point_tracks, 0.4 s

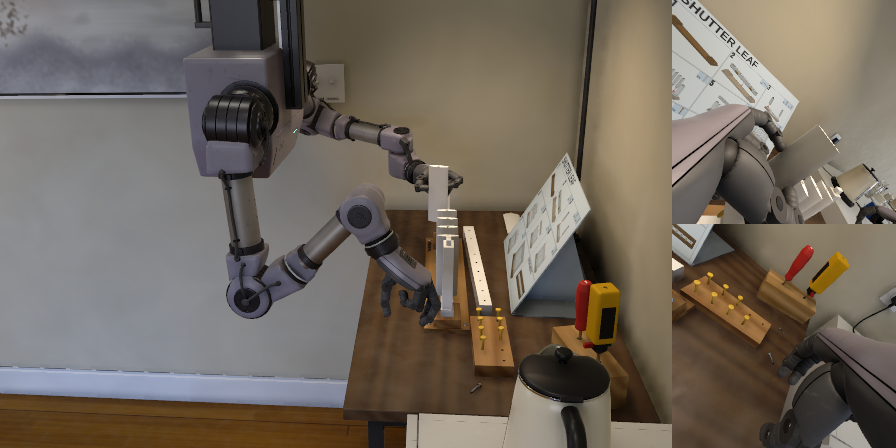R 132 170 1430, -11 93 35, 98 16 -14, 54, tips 15 12 124, 24 81 126, 5 81 125, -11 40 66, -27 38 59. L 248 -82 1850, -17 47 -87, -98 -4 17, 25, tips 15 -20 108, 24 -76 110, 5 -45 62, -12 -42 56, -28 -41 51. Base. Camera 853, -3 -93 -37
0: (413.7, 254.6, 1.388)
1: (385.4, 309.1, 1.435)
2: (424.1, 316.2, 1.424)
3: (0.015, 0.012, 0.124)
4: (0.024, 0.081, 0.126)
5: (0.005, 0.081, 0.125)
6: (-0.011, 0.040, 0.066)
7: (-0.027, 0.038, 0.059)
10: (438.7, 169.4, 1.953)
11: (427.0, 189.1, 1.853)
12: (445.4, 189.8, 1.846)
13: (0.015, -0.020, 0.108)
14: (0.024, -0.076, 0.110)
15: (0.005, -0.045, 0.062)
16: (-0.012, -0.042, 0.056)
17: (-0.028, -0.041, 0.051)
base: (0.000, 0.000, 0.000)

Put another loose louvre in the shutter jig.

0: (413.7, 254.6, 1.388)
1: (385.6, 309.2, 1.435)
2: (424.2, 316.1, 1.424)
4: (0.024, 0.082, 0.126)
5: (0.005, 0.082, 0.125)
10: (437.3, 194.5, 1.985)
11: (438.0, 212.9, 1.876)
12: (449.9, 212.6, 1.876)
13: (0.016, -0.027, 0.107)
14: (0.023, -0.068, 0.107)
17: (-0.027, -0.040, 0.051)
